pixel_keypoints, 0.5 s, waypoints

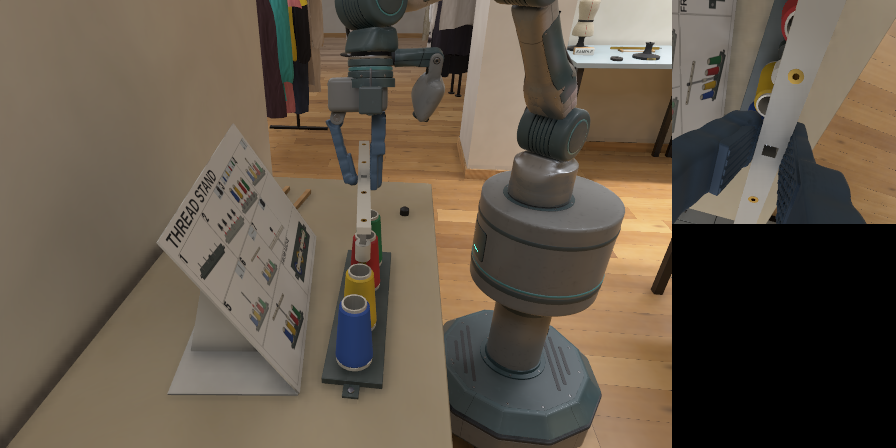R 51 -65 703, 1 96 28, 100 0 -6, 17. Base. Camera 558, -2 -86 -51

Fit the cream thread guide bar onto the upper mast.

R533327512525448511539448512
